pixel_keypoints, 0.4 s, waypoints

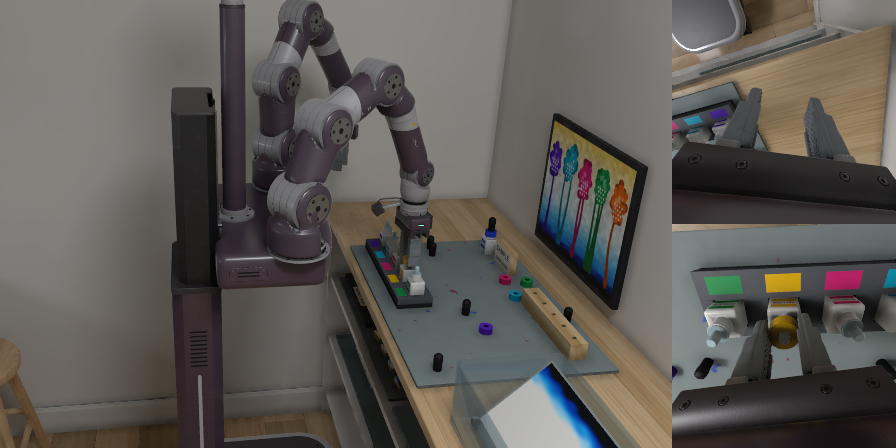R 178 83 1866, -4 92 40, -33 -39 86, 30. L 10 -170 2146, -4 92 40, 28 -37 88, 46. Base. Camera 898, 4 -92 -40

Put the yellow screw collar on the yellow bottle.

R576482501570553509573549494 L504346500 B500500500
